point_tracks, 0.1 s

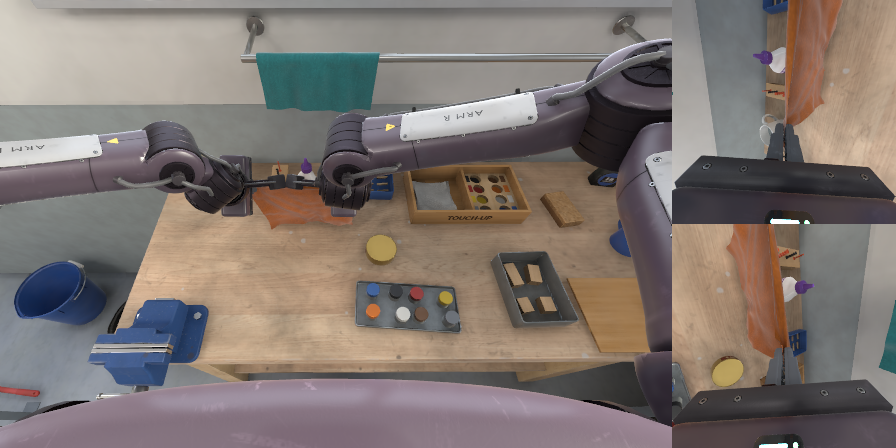R 15 -82 666, 0 -12 99, 0 -99 -12, 2. L -187 -82 667, 0 -12 99, -1 99 12, 2. Base. Head 0 56. Camera 738, 0 -55 -83
0: (342.9, 185.4, 0.547)
1: (341.6, 190.5, 0.667)
2: (341.7, 180.6, 0.665)
10: (231.6, 185.3, 0.547)
11: (250.2, 190.6, 0.668)
12: (249.9, 180.6, 0.665)
base: (0.000, 0.000, 0.000)
head: (-0.001, 0.978)

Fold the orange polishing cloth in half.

0: (343.2, 201.5, 0.553)
1: (341.9, 204.9, 0.674)
2: (341.9, 195.9, 0.672)
10: (231.9, 201.6, 0.554)
11: (250.0, 205.2, 0.674)
12: (249.7, 196.2, 0.673)
